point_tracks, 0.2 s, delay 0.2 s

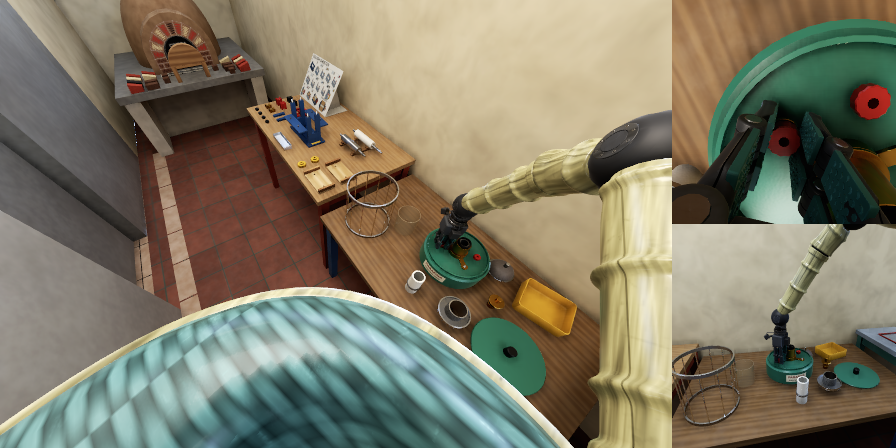R 451 78 954, 0 61 79, 100 8 -6, 23. Base. Camera 1621, 0 -61 -80
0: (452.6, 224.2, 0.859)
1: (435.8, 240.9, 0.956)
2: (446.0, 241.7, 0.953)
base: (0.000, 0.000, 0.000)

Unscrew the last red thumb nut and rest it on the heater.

0: (452.5, 224.0, 0.859)
1: (438.8, 243.5, 0.947)
2: (442.6, 238.5, 0.962)
